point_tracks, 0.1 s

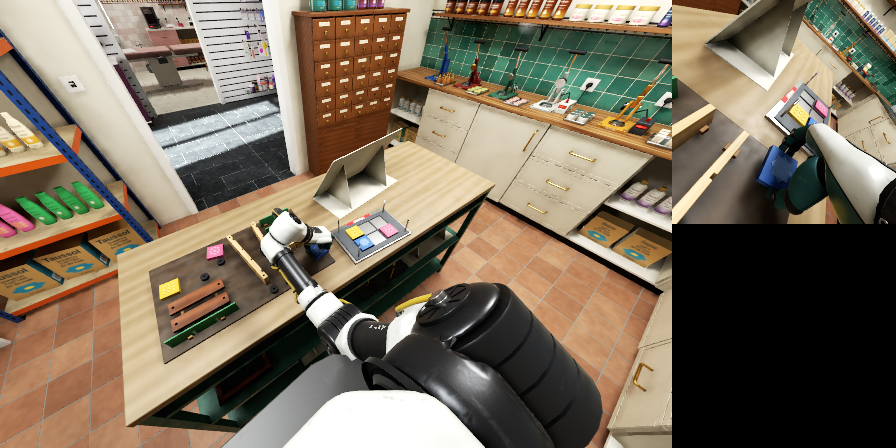R -63 90 813, 0 70 72, 77 -45 44, 51, tips 15 14 124, 24 80 125, 7 80 125, -10 41 57, -22 41 51. Base. Head -40 46. Camera 693, 0 -69 -72
0: (315.6, 224.9, 0.727)
1: (309.4, 252.8, 0.798)
2: (325.3, 242.9, 0.829)
3: (0.015, 0.014, 0.124)
4: (0.024, 0.080, 0.125)
5: (0.007, 0.080, 0.125)
6: (-0.010, 0.041, 0.057)
7: (-0.022, 0.041, 0.051)
base: (0.000, 0.000, 0.000)
head: (-0.698, 0.799)

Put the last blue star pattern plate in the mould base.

0: (316.9, 213.0, 0.696)
1: (312.1, 242.1, 0.770)
2: (325.1, 234.3, 0.795)
3: (0.016, 0.029, 0.122)
4: (0.023, 0.072, 0.124)
5: (0.006, 0.073, 0.124)
6: (-0.010, 0.043, 0.056)
7: (-0.021, 0.042, 0.051)
